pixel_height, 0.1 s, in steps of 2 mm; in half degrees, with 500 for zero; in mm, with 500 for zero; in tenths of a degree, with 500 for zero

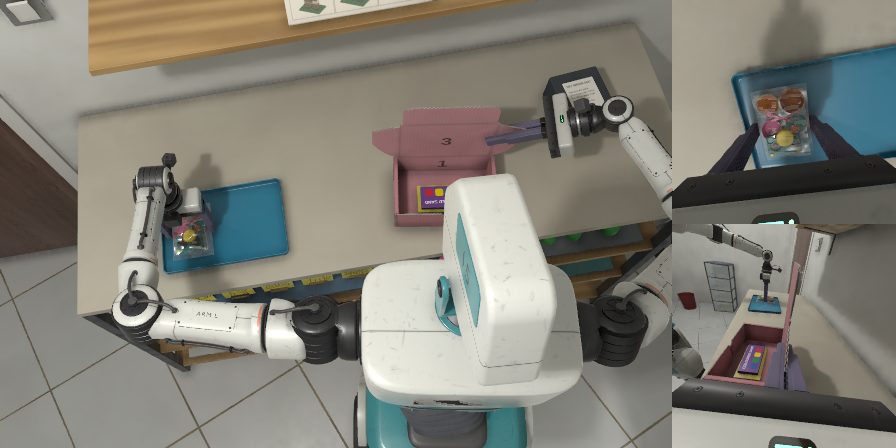R 258 1246 706, -94 34 2, 2 0 100, 2. L -448 1378 561, -1 100 -1, 99 1 13, 93. Base. Camera 2240, -7 92 38, 100 7 0

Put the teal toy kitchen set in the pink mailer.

R490137497500500500498 L189228431500500500498 B500500500
